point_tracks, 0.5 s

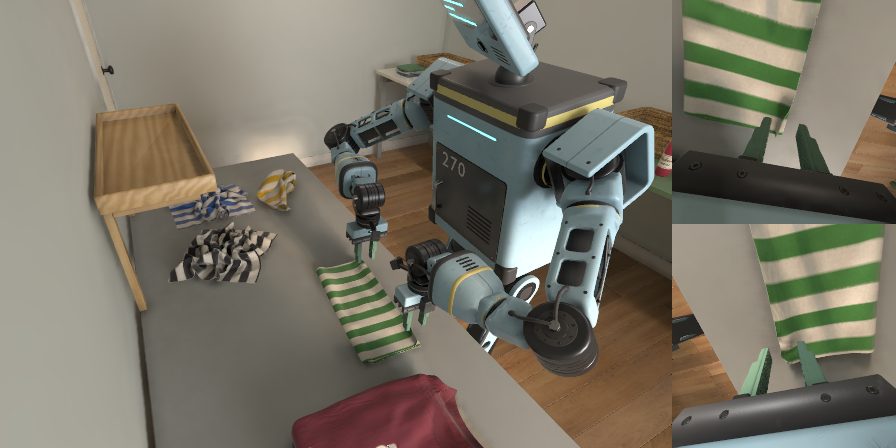R 87 98 1208, -2 84 55, -91 21 -35, 35. L 195 244 996, -2 83 56, 92 -21 33, 35. Base. Camera 1611, 0 -83 -56
0: (366.3, 222.0, 1.142)
1: (372.0, 253.2, 1.217)
2: (355.8, 257.5, 1.198)
10: (420.0, 285.5, 0.928)
11: (422.8, 318.0, 1.005)
12: (404.0, 324.3, 0.987)
base: (0.000, 0.000, 0.000)

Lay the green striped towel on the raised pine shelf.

0: (368.5, 232.3, 1.146)
1: (373.4, 263.1, 1.221)
2: (357.2, 267.2, 1.201)
10: (415.6, 287.9, 0.959)
11: (417.5, 319.9, 1.034)
12: (399.3, 325.7, 1.015)
